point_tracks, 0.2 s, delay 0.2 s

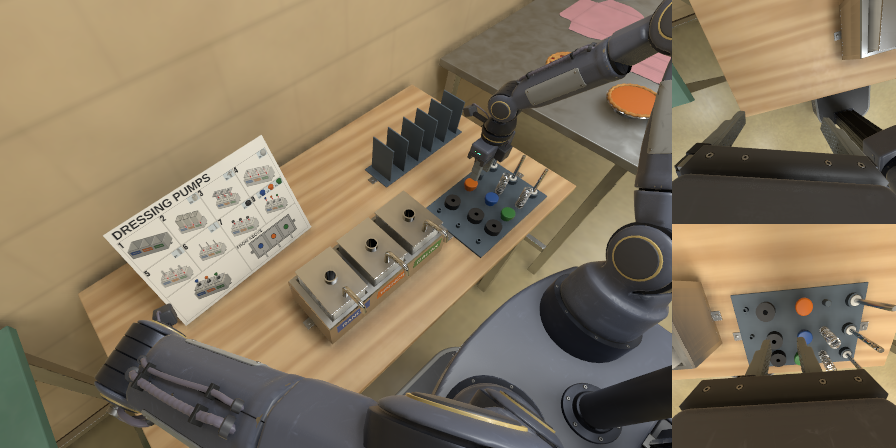R 383 -140 992, 5 55 83, 76 -56 33, 37. L -178 263 559, 5 55 84, 94 -31 15, 110. Base. Camera 906, -5 -55 -83
0: (493.5, 136.3, 0.892)
1: (472.7, 175.6, 0.983)
2: (486.4, 164.8, 1.001)
10: (185.1, 383.4, 0.459)
11: (258.0, 382.6, 0.569)
12: (172.4, 415.3, 0.550)
base: (0.000, 0.000, 0.000)

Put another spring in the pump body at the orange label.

0: (512.9, 128.0, 0.940)
1: (491.5, 166.2, 1.031)
2: (504.2, 155.9, 1.050)
10: (185.5, 383.0, 0.459)
11: (258.2, 382.4, 0.569)
12: (172.6, 415.0, 0.550)
base: (0.000, 0.000, -0.001)
